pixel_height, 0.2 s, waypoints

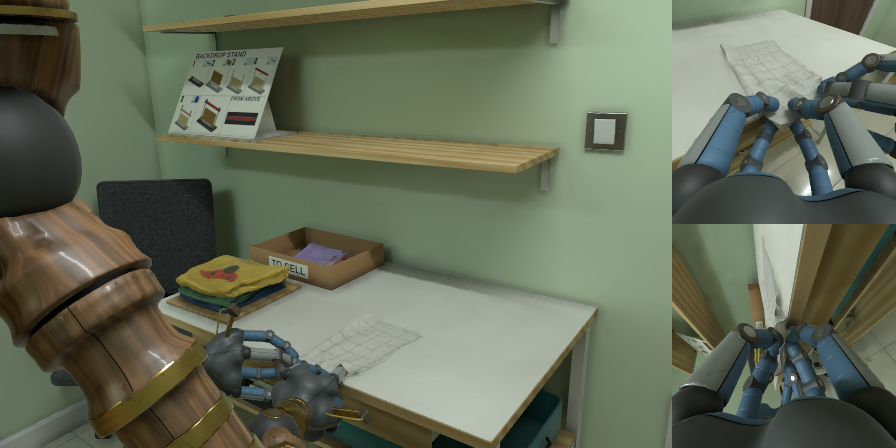R -41 608 992, 26 25 93, -73 68 2, 2, tips 0 -11 177, 13 3 178, 2 11 177, -11 -2 177. L -118 605 1048, 90 31 30, 43 -67 -60, 23, tips 0 21 179, 23 0 179, 0 -22 179, -22 0 179. Base. Camera 617, -1 28 96, 100 4 0

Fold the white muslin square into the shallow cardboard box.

R326382009500501500498t500521485i468498477m498469477r531502477 L288367010500499500491t500496500i495500500m500504500r504500500 B500500500
